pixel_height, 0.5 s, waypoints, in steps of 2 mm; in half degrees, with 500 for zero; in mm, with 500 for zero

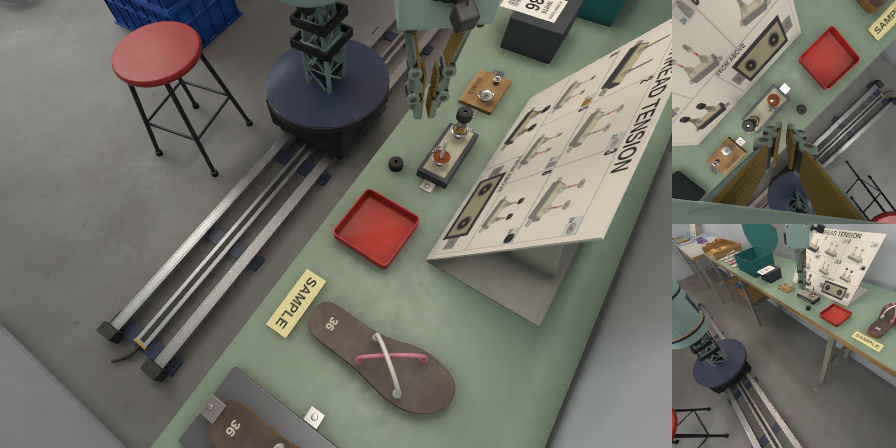R 111 495 478, 0 100 0, -100 0 -2, 11. Camera 1381, -6 89 46, 100 7 0

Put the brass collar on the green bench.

R396103441500513500540
